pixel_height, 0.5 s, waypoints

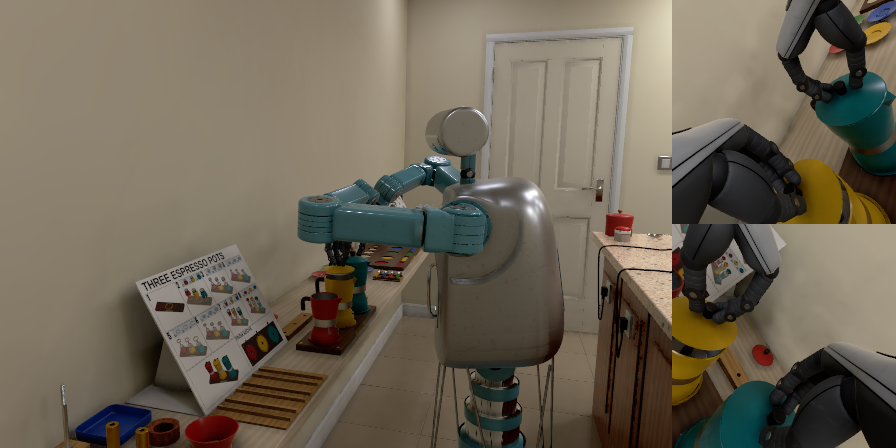R 52 347 1652, -2 100 0, -100 -2 -4, 23, tips 15 28 124, 24 66 126, 6 66 125. L 11 344 1517, 0 100 0, 68 0 -74, 8, tips 16 -35 125, 24 -59 125, 6 -57 126. Base. Camera 551, 0 16 99, 100 0 0

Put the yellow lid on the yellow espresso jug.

R352251204500500500501t500500500i500500500m500500500 L339261202500500500492t499494498i500502500m500503499 B500500500
